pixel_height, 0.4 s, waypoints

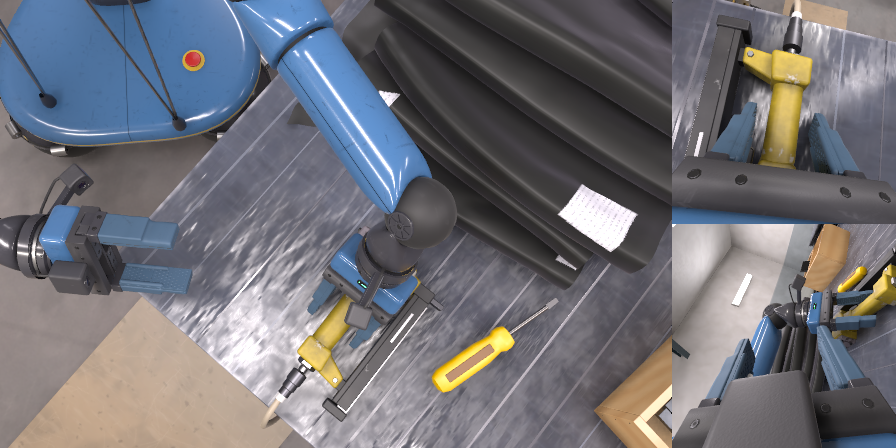R -173 709 82, 99 -6 -10, 0 87 -49, 71. L 5 873 24, -38 80 -47, -78 0 63, 58. Camera 895, 0 99 17, 100 0 0

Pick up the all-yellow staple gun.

R171258187 L338318022500500500460
